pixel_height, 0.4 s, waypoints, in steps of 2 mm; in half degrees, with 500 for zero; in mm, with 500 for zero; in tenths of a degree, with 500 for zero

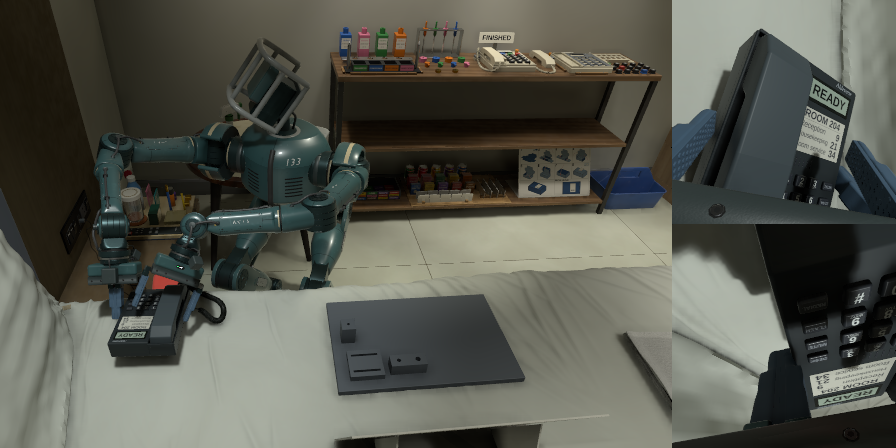R -487 888 835, 6 82 -56, 100 -2 9, 0. L -376 861 829, -32 71 -63, -86 -49 -11, 110. Base. Camera 1547, 2 59 81, 100 -4 0

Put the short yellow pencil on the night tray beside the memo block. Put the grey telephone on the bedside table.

R138285337500497497500 L173278351500502505499 B500500500
